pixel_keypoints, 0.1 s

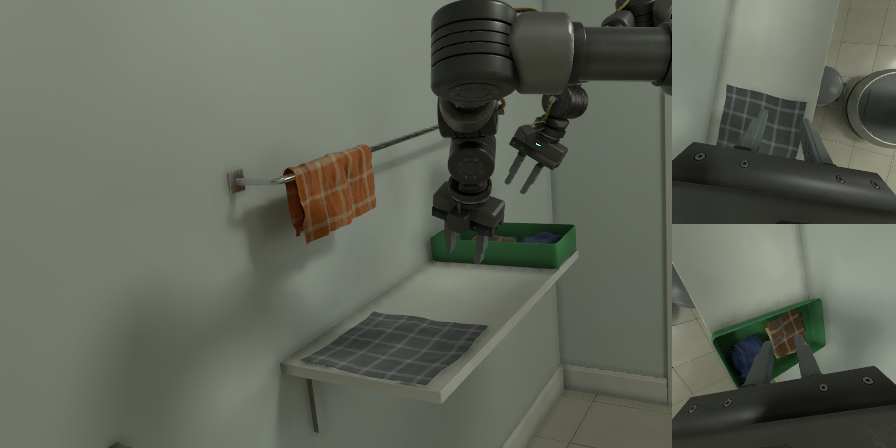R 407 -91 1574, -36 81 47, -76 -54 35, 30. L 226 46 1231, 7 75 66, 82 34 -46, 44. Base. Camera 1339, -12 -97 -23

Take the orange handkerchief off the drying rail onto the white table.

R700354473682435472662414474 L626440484633533485601511484 B500500500
